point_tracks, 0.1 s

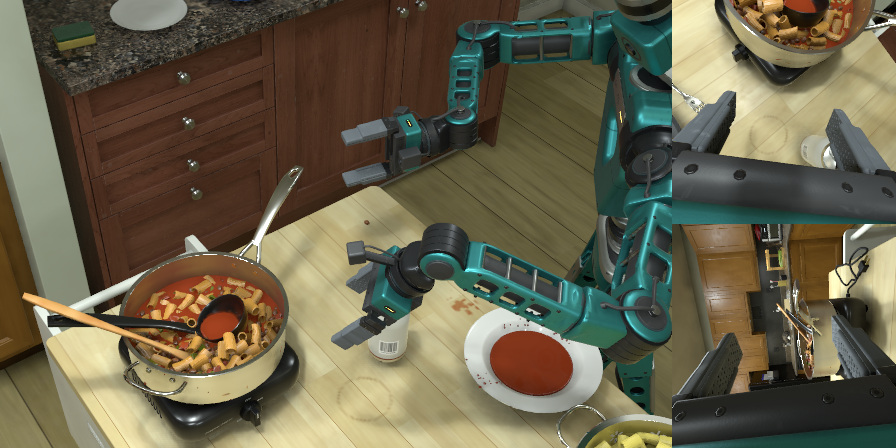R 25 -113 1606, -94 27 -19, 2 63 77, 94. L 22 129 1368, -58 45 68, 21 -73 65, 94. Camera 1241, 2 -74 -67
0: (413.6, 140.1, 1.630)
1: (349.2, 134.5, 1.562)
2: (349.8, 179.5, 1.650)
10: (400.6, 277.7, 1.286)
11: (357.4, 281.0, 1.405)
12: (341.7, 341.9, 1.331)

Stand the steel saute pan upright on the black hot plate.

0: (417.6, 137.1, 1.628)
1: (353.2, 131.4, 1.561)
2: (353.6, 176.6, 1.649)
10: (403.8, 276.0, 1.282)
11: (360.3, 279.3, 1.401)
12: (344.6, 340.4, 1.327)
